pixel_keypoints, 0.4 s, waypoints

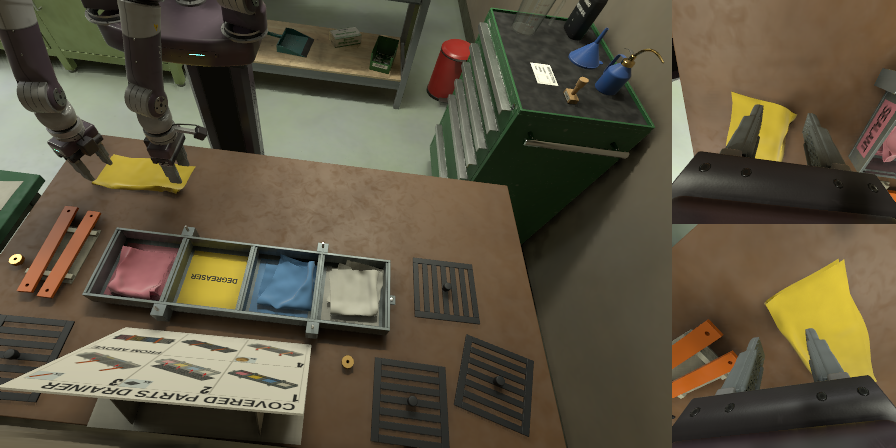R -635 -150 898, -9 53 84, 41 -75 52, 53. L -419 -143 905, -8 53 84, -9 84 -54, 51. Base. Camera 812, 8 -53 -85

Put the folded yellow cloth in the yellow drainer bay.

R243353496254417498283393496 L351349498360418497369385501 B500500500
